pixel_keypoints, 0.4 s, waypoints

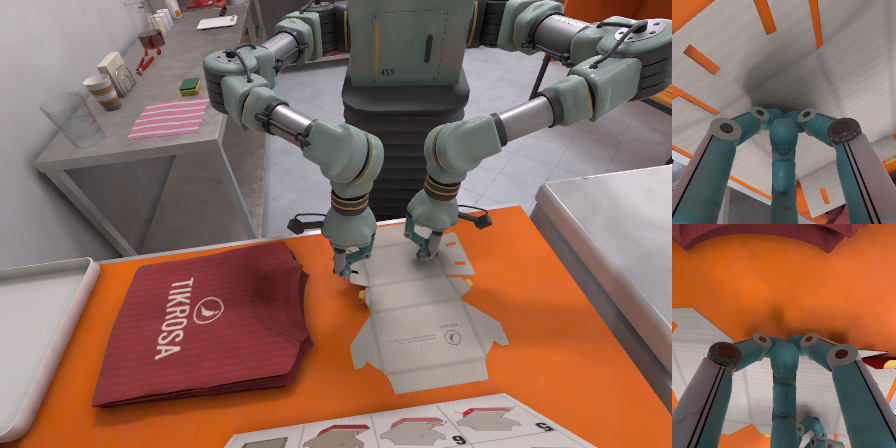R 23 86 618, 1 78 63, 39 -58 71, 6, tips 0 -4 141, 6 7 146, 17 -9 108. L 176 58 681, -8 78 62, 12 63 -77, 6, tips 0 6 142, 7 -4 145, 17 10 108. Base. Camera 571, -8 -67 -74

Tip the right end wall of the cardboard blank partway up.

R517484482520564490523553482t500500501i500498500m500500500 L596477511584553507579537513t500499499i511495506m500500500 B500500500
